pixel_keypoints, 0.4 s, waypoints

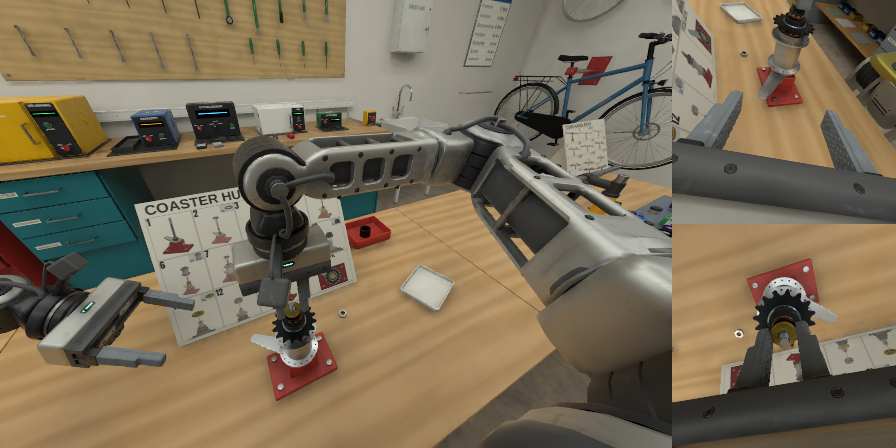R -66 123 338, 0 83 56, -93 21 -31, 25. L -258 165 353, 93 28 25, 6 56 -83, 79. Base. Camera 475, 0 -83 -56

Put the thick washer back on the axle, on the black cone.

R445528499475611506436629493 L245635499317705500352615500 B500500500
